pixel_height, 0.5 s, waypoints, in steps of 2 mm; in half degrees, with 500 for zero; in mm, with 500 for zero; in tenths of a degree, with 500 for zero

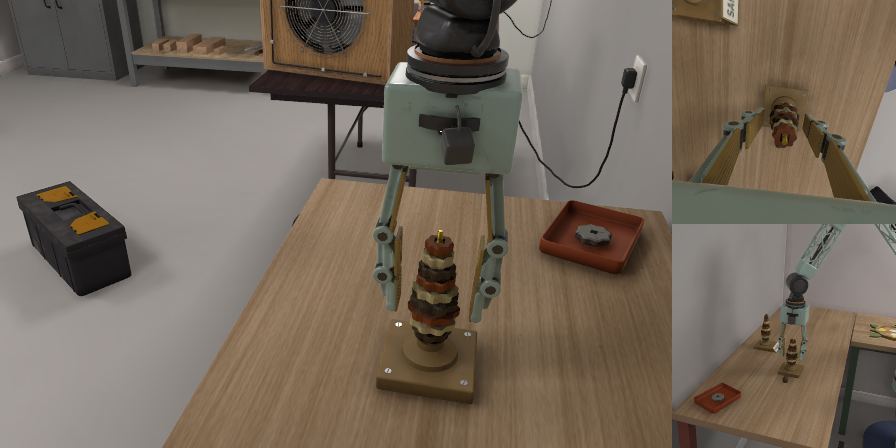R 108 401 555, 0 100 0, -97 0 23, 78. Base. Camera 1323, 0 49 87, 100 0 0

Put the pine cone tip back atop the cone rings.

R439268452500500500470 B500500500
